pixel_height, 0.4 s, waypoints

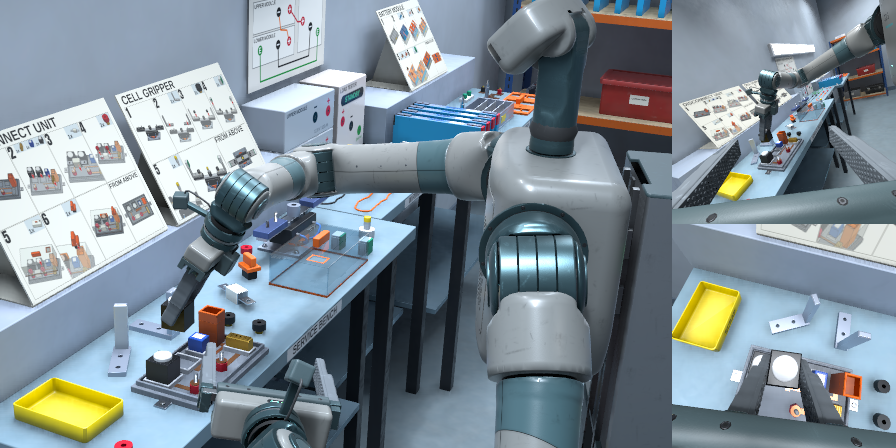R -245 737 1481, -45 88 14, 31 0 95, 40. L -64 595 1059, -11 7 99, 98 18 10, 128. Base. Camera 868, 2 36 93, 100 -4 0

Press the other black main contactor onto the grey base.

R180340060500511500490 L264362273500500500500 B500500500
